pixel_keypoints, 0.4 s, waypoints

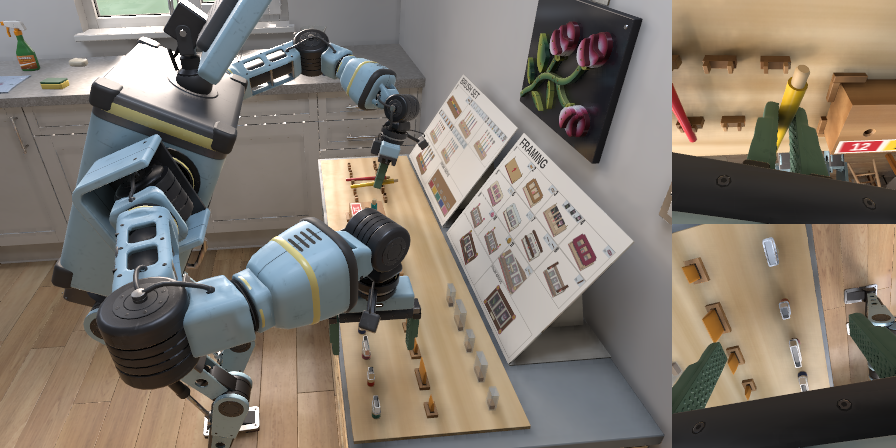R 60 194 795, 2 83 56, -100 6 -5, 110. L 114 -112 1324, -25 87 43, -9 42 -90, 12. Base. Camera 1559, -2 -83 -55

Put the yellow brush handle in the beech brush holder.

R538593501575672500496680500 L543354482540424470543422462
